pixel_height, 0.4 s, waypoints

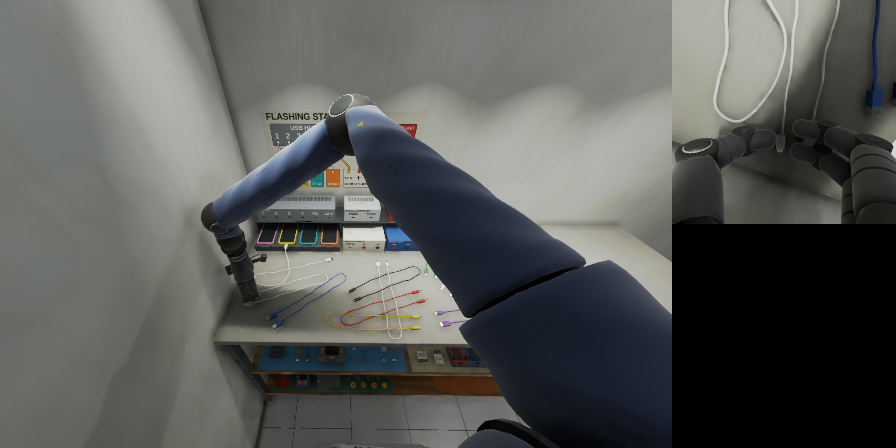R -314 738 478, 3 100 -7, 40 -8 -91, 16, tips 0 -20 158, 15 19 160, -15 19 159. Base. Camera 757, 0 65 76, 100 0 0

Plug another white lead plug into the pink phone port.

R252293005500500500502t500499501i500501501m500501501 B500500500
